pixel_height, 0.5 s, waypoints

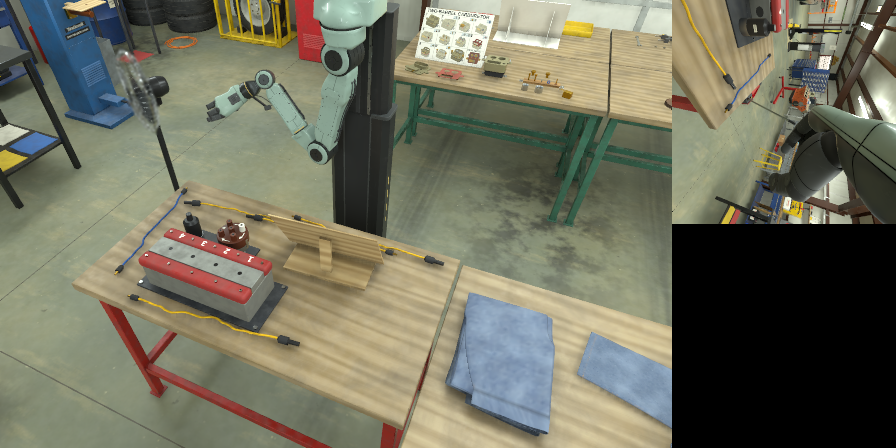R -502 903 1643, -72 55 43, -52 -1 -86, 23, tips 20 27 148, 20 85 150, 8 53 89, -13 48 79. Base. Camera 1186, -1 67 74, 100 2 0

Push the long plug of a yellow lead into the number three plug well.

R210158178495470489499t500500500i500500500m500500500r500500500 B500500500
